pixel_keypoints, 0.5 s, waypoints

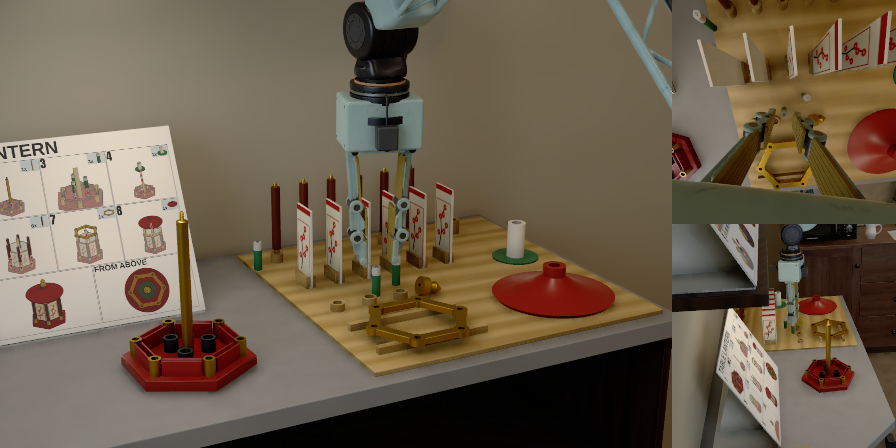R 65 35 1748, 0 95 31, 98 -6 17, 35. Camera 675, 0 -95 -31

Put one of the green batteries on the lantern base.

R540447505525558505553556504
